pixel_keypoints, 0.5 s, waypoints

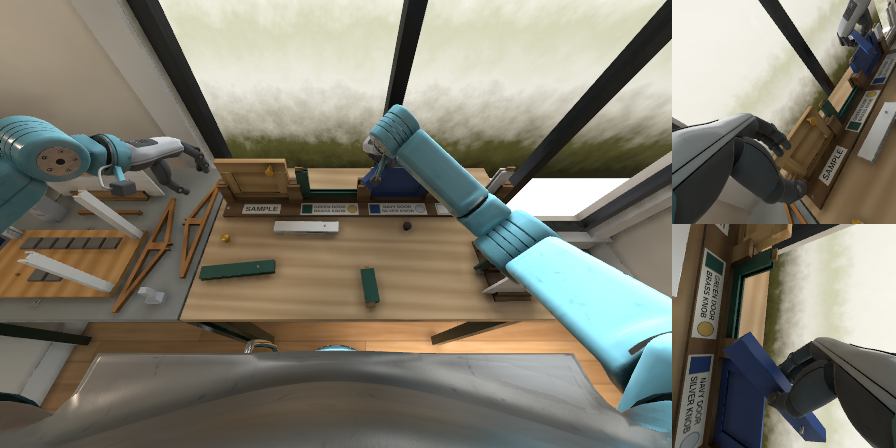R 142 -172 624, 54 23 81, -57 -61 56, 13, tips 15 32 124, 25 60 125, 6 61 125. L -327 -104 512, 7 41 91, -37 86 -36, 49, tips 15 -15 124, 24 -79 126, 6 -78 125. Base. Head 0 56. Camera 631, 0 -56 -83

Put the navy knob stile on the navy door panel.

R564339537566399538565392526t502522492i497488496m499490495 L306376494342451499360415496t500500500m500500500 B500500500
